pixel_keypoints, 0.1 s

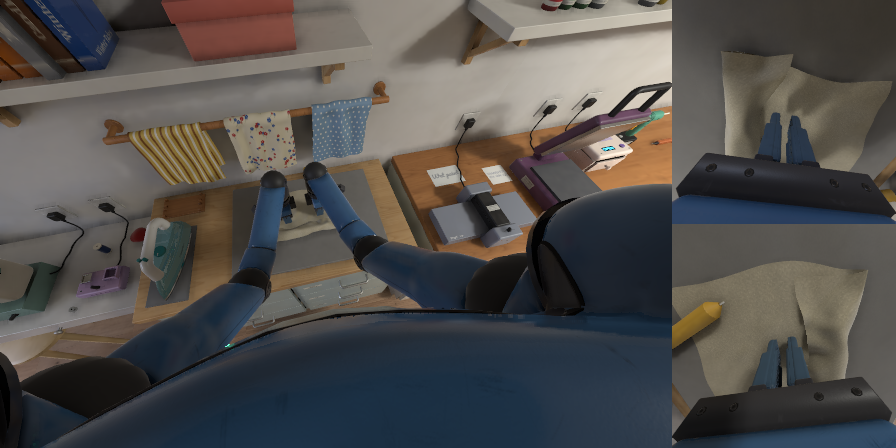R -69 -55 914, -1 47 88, 30 84 -45, 13. L -192 -22 889, 0 47 88, -31 -84 45, 13. Base. Camera 1663, 0 -48 -88

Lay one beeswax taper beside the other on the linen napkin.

R480452500 L445465499450485499452495499 B500500500
